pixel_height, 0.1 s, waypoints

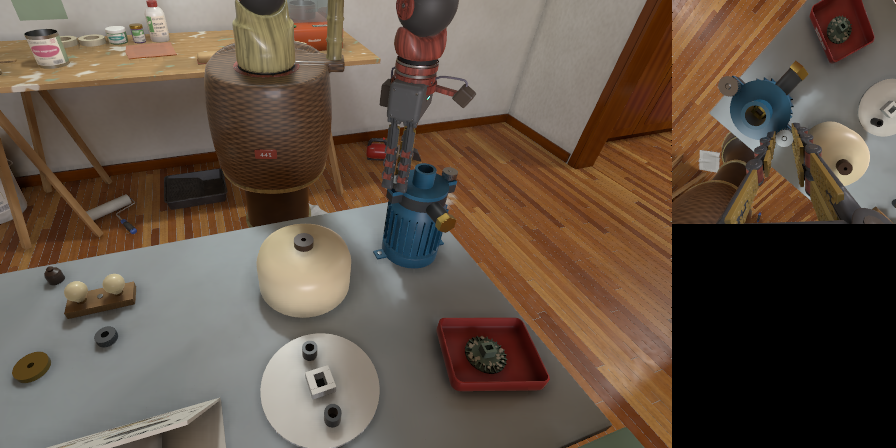R 127 382 596, 0 100 0, -41 0 -91, 25. Base. Camera 583, 2 64 76, 100 -3 0

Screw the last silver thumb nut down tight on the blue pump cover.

R398174201500485500508 B500500500
